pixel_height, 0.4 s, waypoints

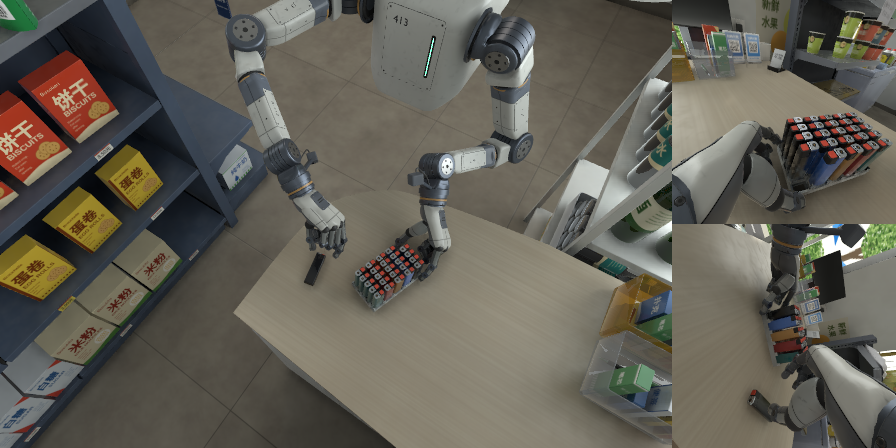R -42 778 352, -11 83 -55, 91 -14 -39, 25, tips 15 19 124, 15 75 126, 6 43 74, -10 40 66, -21 39 60. L 151 818 337, -56 72 -42, -60 0 80, 52, tips 15 -2 125, 15 -91 126, 6 -45 62, -10 -43 56, -22 -42 51. Camera 833, -2 88 47, 100 2 0

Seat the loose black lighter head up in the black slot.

R320250040504496512501t500500500r500500500l500500500 L409260015500500500485t500485501i501516500m500501501r500500500l501501501
